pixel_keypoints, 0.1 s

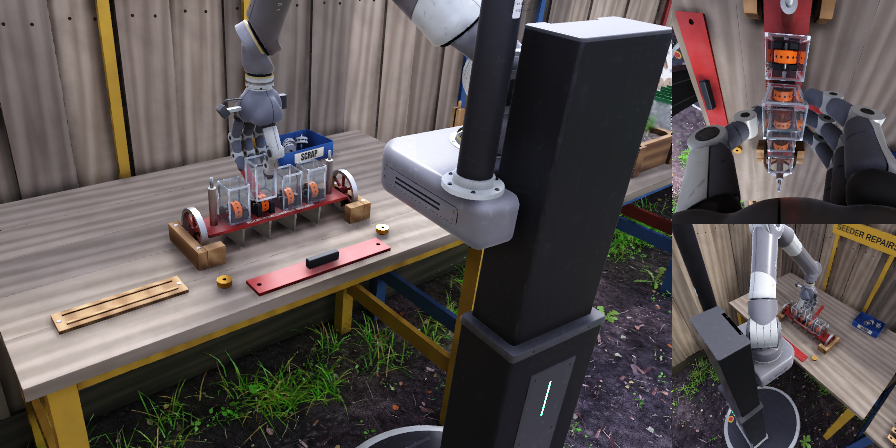R -171 -137 1380, -5 88 47, -59 -41 70, 47, tips 0 -36 176, 30 34 178, 0 34 178, -30 34 178. Base. Camera 719, 4 -88 -47

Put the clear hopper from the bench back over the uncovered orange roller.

R423335499430417504419405496t500512497i500494499m500492498r500495499 B500500500
